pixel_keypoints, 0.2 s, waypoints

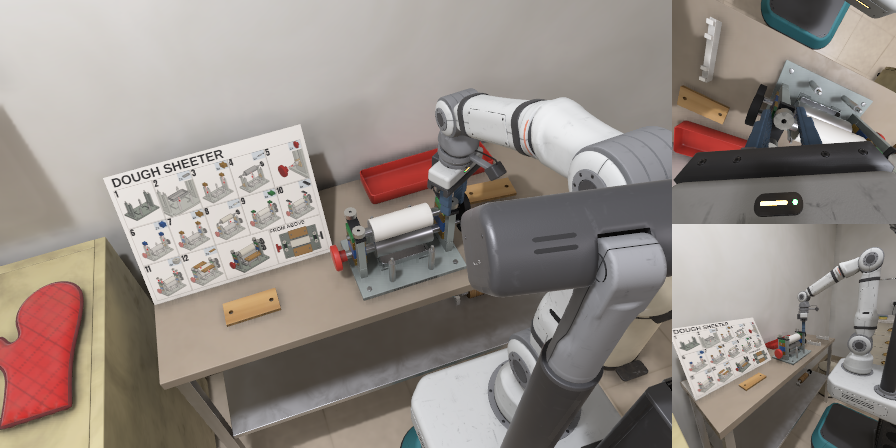R 236 -43 1033, 11 65 75, -70 59 -41, 33. Base. Camera 1697, -10 -65 -75

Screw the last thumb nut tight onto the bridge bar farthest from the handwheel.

R617400500616453504610480496
